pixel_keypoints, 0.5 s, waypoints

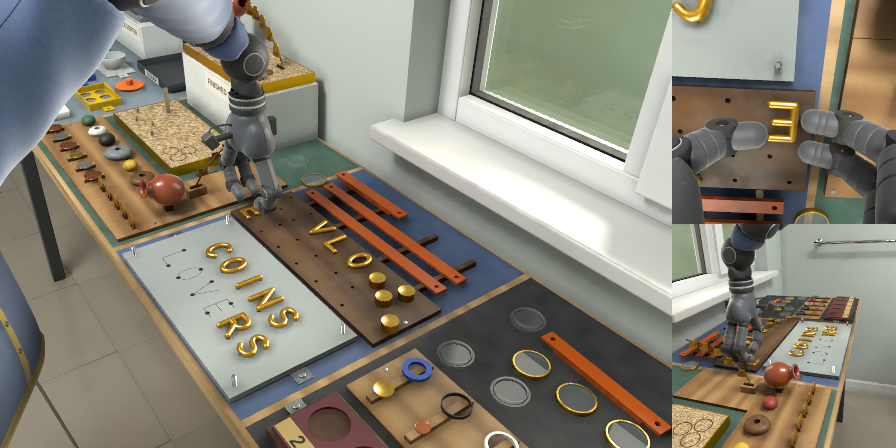R -147 -40 1152, -1 84 54, -57 -45 69, 27, tips 0 -26 159, 15 24 160, -15 24 160. Base. Camera 623, 2 -84 -55

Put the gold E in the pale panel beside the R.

R415392510425490508411471511t500500500i500500500m500500500 B500500500
